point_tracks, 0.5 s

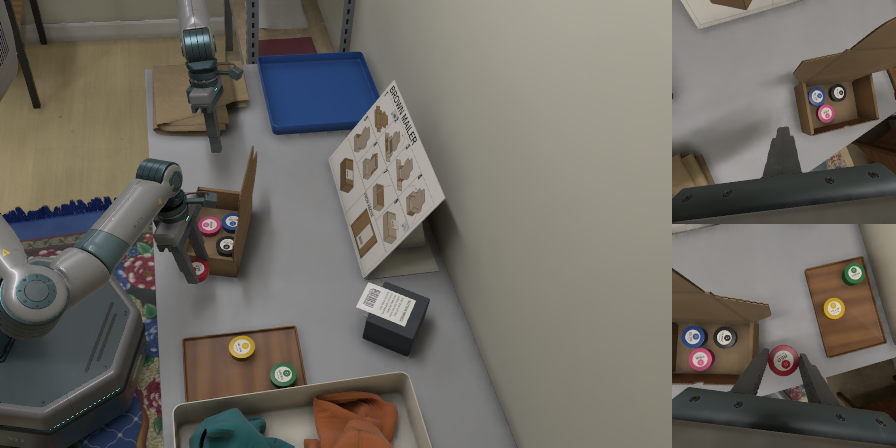R -301 93 1502, 14 70 70, -20 72 -67, 54. L -300 -193 1731, 7 84 53, -9 54 -84, 0. Base. Camera 2092, 9 -67 -74
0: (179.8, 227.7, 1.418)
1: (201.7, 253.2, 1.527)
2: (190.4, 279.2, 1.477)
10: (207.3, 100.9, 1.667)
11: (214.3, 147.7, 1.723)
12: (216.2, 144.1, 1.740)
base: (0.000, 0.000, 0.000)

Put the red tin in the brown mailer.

0: (186.3, 196.8, 1.518)
1: (204.8, 222.0, 1.628)
2: (198.2, 244.5, 1.582)
10: (207.5, 100.8, 1.668)
11: (214.4, 147.6, 1.723)
12: (216.3, 144.0, 1.740)
